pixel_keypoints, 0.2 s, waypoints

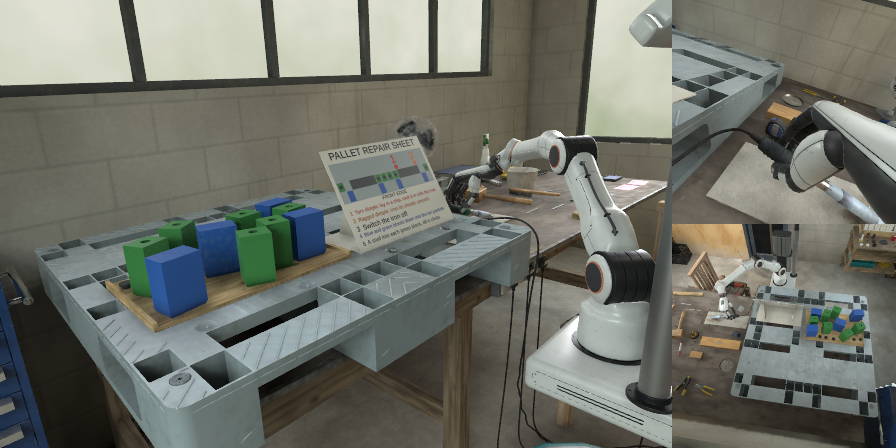R 462 -62 1718, -32 94 13, -67 -32 67, 26, tips 22 46 175, 30 93 177, 6 92 177, -18 91 172, -40 93 155. Base. Camera 1396, -6 -96 -28

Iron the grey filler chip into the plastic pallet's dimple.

R635418497623462497615458491t503526491i500483495m500493498r500496499l500500500
